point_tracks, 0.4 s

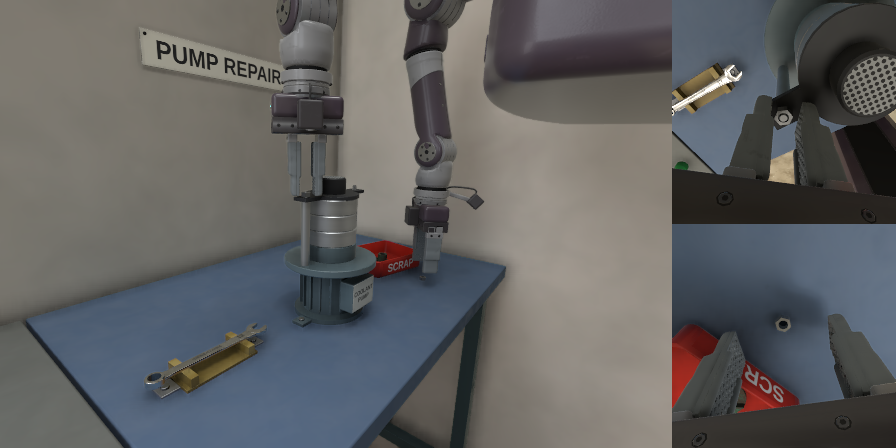R 185 77 724, -4 97 23, 5 23 -97, 66. L -43 -54 498, -2 97 23, 98 -3 21, 21. Base. Camera 276, 3 -97 -23
0: (429.1, 203.3, 0.697)
1: (417.6, 253.3, 0.766)
2: (429.9, 267.0, 0.682)
10: (305.5, 97.6, 0.471)
11: (319.2, 185.5, 0.502)
12: (290.9, 185.5, 0.494)
base: (0.000, 0.000, 0.000)

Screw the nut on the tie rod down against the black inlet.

10: (305.8, 97.4, 0.471)
11: (314.2, 186.1, 0.492)
12: (296.2, 184.7, 0.503)
